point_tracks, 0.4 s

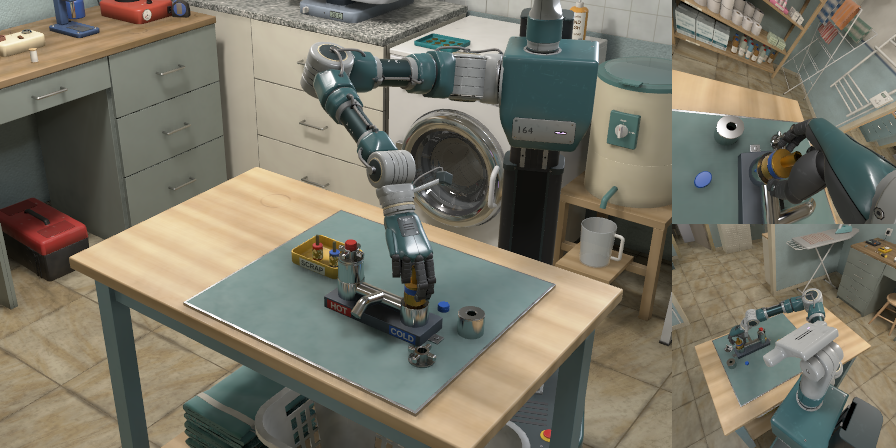R 150 114 1682, 2 88 47, 28 45 -85, 49, tips 15 15 125, 24 78 126, 6 79 126, -10 40 66, -22 39 59. Base. Camera 1001, -1 -88 -47
0: (416.7, 227.5, 1.626)
1: (408.8, 275.0, 1.712)
2: (422.0, 293.5, 1.653)
3: (0.015, 0.015, 0.125)
4: (0.024, 0.078, 0.126)
5: (0.006, 0.079, 0.126)
6: (-0.010, 0.040, 0.066)
7: (-0.022, 0.039, 0.059)
base: (0.000, 0.000, 0.000)

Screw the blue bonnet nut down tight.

0: (415.4, 227.0, 1.628)
1: (399.4, 277.8, 1.703)
2: (429.7, 289.4, 1.664)
6: (-0.010, 0.040, 0.065)
7: (-0.021, 0.039, 0.060)
